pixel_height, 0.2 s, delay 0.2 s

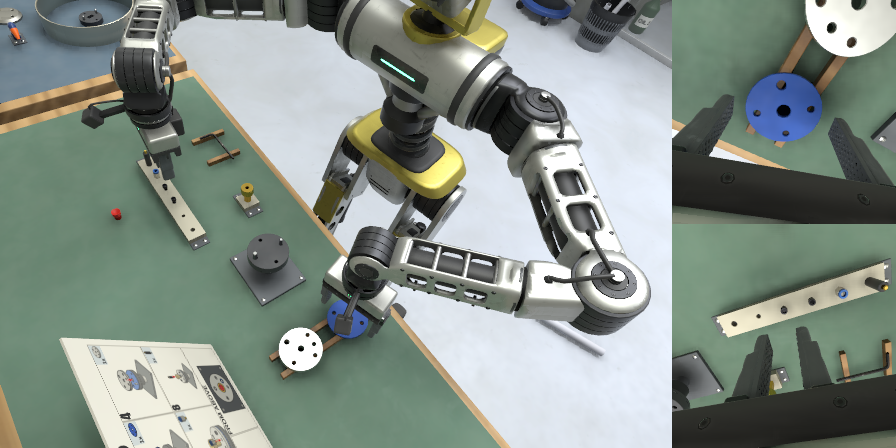R -233 633 550, 0 100 0, -53 0 85, 24. L 124 718 318, 0 100 0, -81 0 58, 92. Base. Camera 756, 11 81 58, 99 -14 0

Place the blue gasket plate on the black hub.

R164166123 L347315025
